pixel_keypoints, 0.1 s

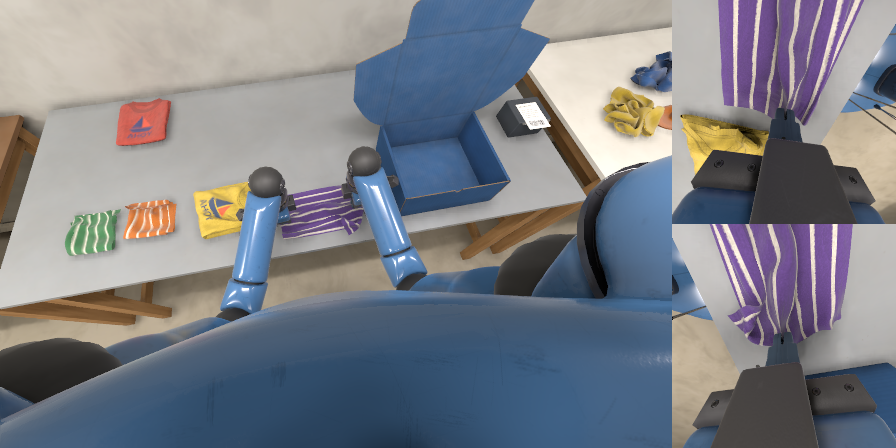R 61 -65 836, -2 34 94, -23 -92 33, 2. L -156 -15 815, -1 33 94, 27 91 -32, 2. Base. Camera 1594, 0 -40 -92

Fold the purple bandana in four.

R523435463521468470518454472 L438463462447492469445478471 B500500500
